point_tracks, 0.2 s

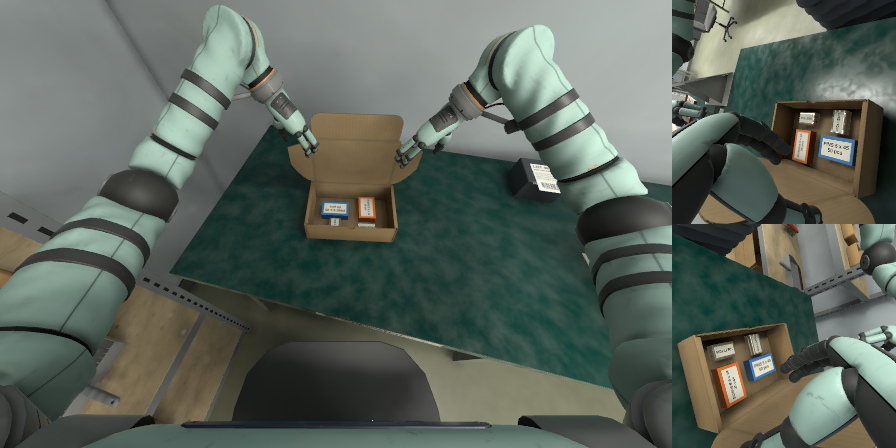R 184 -149 495, 2 28 96, -93 35 -9, 71, tips 13 -3 105, 18 81 106, 4 81 105. L -89 -181 511, 2 27 96, -82 -55 17, 53, tips 13 -6 104, 18 -72 105, 3 -72 105. Base. Head 0 49. Camera 1345, 0 -55 -84
0: (442.5, 115.1, 0.380)
1: (436.7, 148.8, 0.500)
2: (399.7, 162.2, 0.491)
3: (0.013, -0.003, 0.105)
4: (0.018, 0.081, 0.106)
5: (0.004, 0.081, 0.105)
10: (283.7, 102.6, 0.395)
11: (283.6, 136.0, 0.517)
12: (308.9, 151.8, 0.505)
13: (0.013, -0.006, 0.104)
14: (0.018, -0.072, 0.105)
15: (0.003, -0.072, 0.105)
base: (0.000, 0.000, 0.000)
head: (0.001, 0.849)

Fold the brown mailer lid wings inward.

0: (437.2, 109.1, 0.383)
1: (431.6, 141.7, 0.504)
2: (396.9, 158.7, 0.494)
3: (0.013, -0.002, 0.105)
4: (0.018, 0.080, 0.106)
5: (0.004, 0.080, 0.105)
10: (286.4, 98.0, 0.403)
11: (286.0, 131.8, 0.525)
12: (310.8, 147.7, 0.512)
14: (0.018, -0.073, 0.105)
15: (0.003, -0.073, 0.105)
